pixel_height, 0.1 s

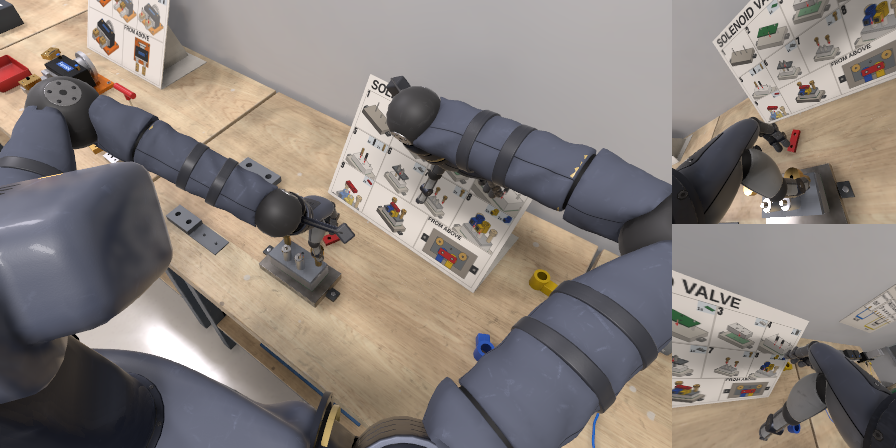R 188 547 489, 0 100 1, 96 0 28, 96, tips 15 -12 123, 21 106 124, 4 106 125, -13 107 122, -28 104 102. L -46 688 488, 0 100 -1, -38 -1 -92, 52, tips 27 -10 125, 24 -76 126, 7 -77 125, -10 -40 66, -21 -39 60. Base. Camera 799, -2 79 61, 100 3 0

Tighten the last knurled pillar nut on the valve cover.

R451188252500500500500 L317236110501501501485t473494497i500501500m500501500r500500499l500500500 B500500500
